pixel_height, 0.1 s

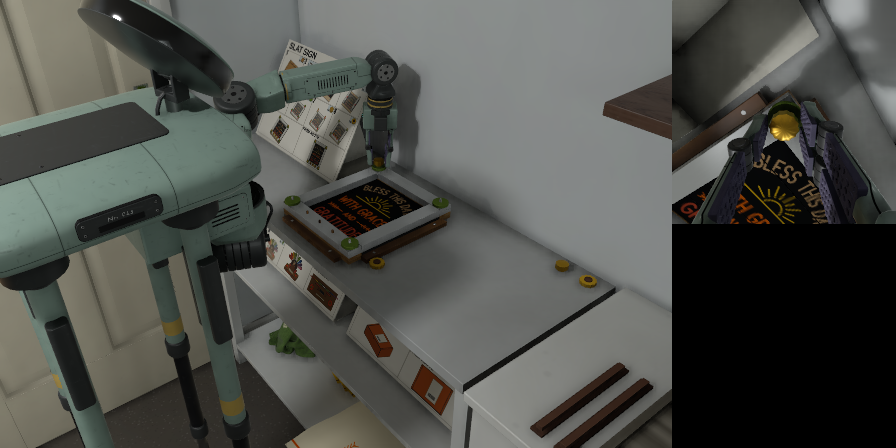R 75 781 1498, -3 100 3, 100 3 0, 31. Base. Camera 848, -3 55 84, 100 5 0

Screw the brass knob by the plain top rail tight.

R378156067499533501489
